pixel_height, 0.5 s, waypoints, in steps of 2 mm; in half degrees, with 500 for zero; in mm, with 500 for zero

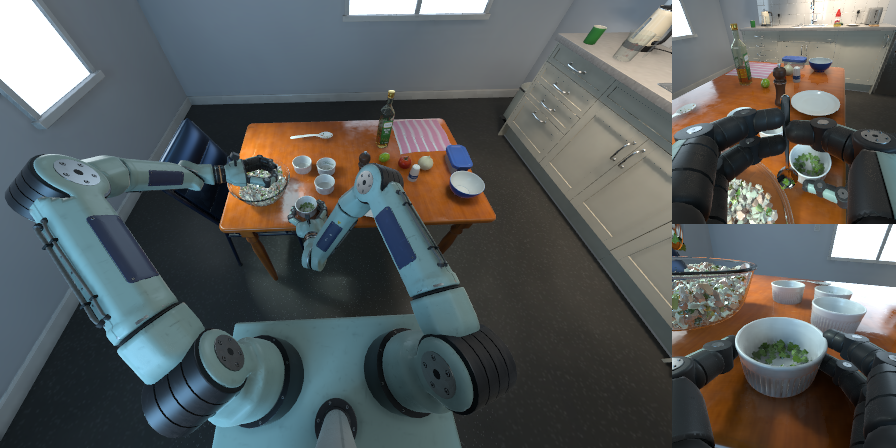R -124 793 630, -18 21 96, 98 0 19, 85, tips 0 -57 176, 15 51 178, -15 49 178. L -224 607 657, 88 27 38, 40 -3 -92, 0, tips 0 13 158, 15 -8 160, -15 -8 160. Camera 1575, 0 82 57, 100 0 0

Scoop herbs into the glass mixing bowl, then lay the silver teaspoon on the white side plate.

R306207391500500500486t500510500i500493499m500493499 L306176467486489536500t500497498i500504498m500502499
